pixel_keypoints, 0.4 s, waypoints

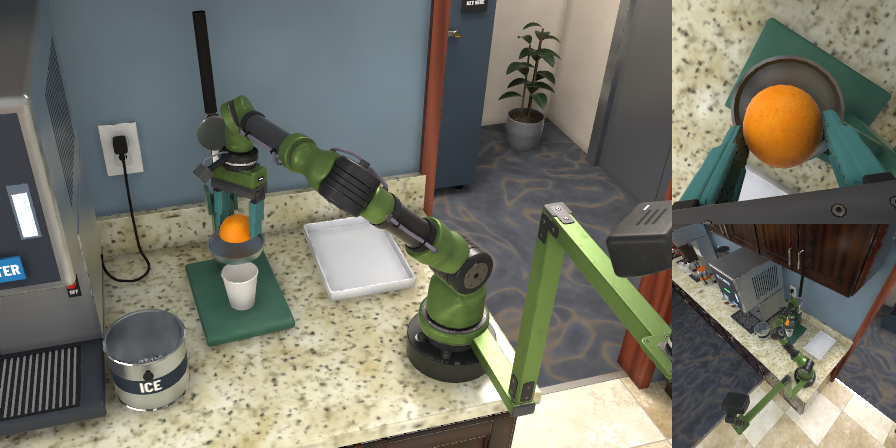R -186 -1 1451, -7 88 46, -87 -28 41, 66. Camera 1040, 0 -82 -57

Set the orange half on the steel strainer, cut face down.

R401412499418507500384490499
